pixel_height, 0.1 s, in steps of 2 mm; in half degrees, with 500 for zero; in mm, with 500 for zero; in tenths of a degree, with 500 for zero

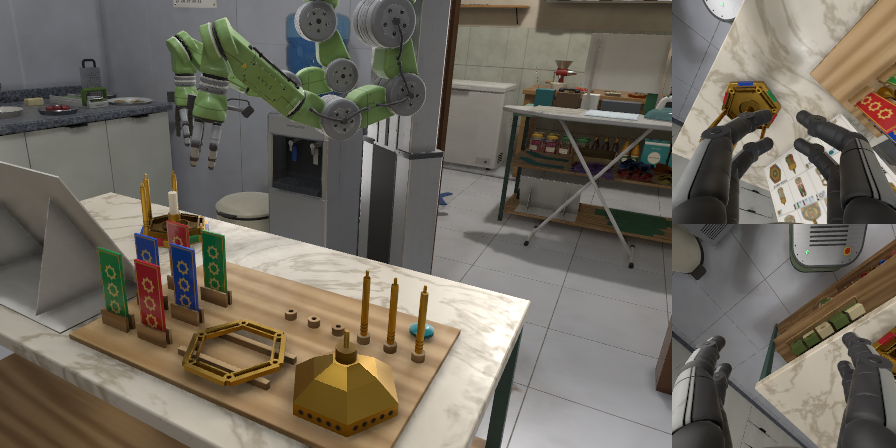R -431 314 1536, 0 100 0, 43 0 -90, 126, tips 18 -74 147, 18 74 147, -18 74 147, -18 -74 147. L -283 276 1109, -19 98 -3, 17 0 -99, 26, tips 19 21 146, 18 -21 147, -18 -20 146, -18 20 146. Base. Camera 1315, 1 35 94, 100 -3 0

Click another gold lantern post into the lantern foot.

R188136500500500500500 L216165518499502499500t500500500i500500499m500500500r500501500 B500500500
